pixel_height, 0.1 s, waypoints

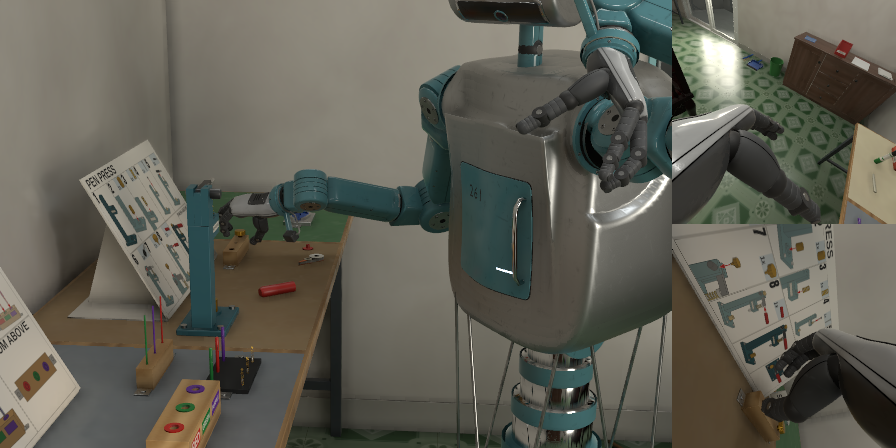R -198 535 1949, -25 77 59, -92 -37 10, 42, tips 15 18 124, 24 75 125, 6 75 125. L 250 187 1031, -71 62 -32, -61 -33 72, 96, tips 15 12 123, 21 -106 124, 4 -106 125. Base. Camera 628, 0 25 97, 100 0 0

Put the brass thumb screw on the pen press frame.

R239223094478499482499t500500500i500500500m500500500 L566148442 B500501500
